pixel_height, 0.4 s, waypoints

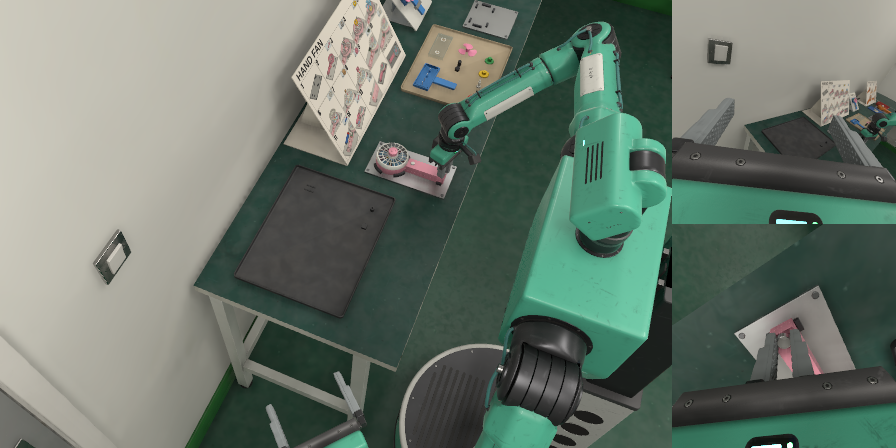R 321 1478 1131, 1 100 -1, -68 0 -73, 15. L -37 1050 342, -41 7 91, 90 -13 41, 110. Base. Camera 1526, 1 84 54, 100 -1 0

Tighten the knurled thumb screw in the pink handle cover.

R443170049501604500496 L305396476500500500500 B500500500
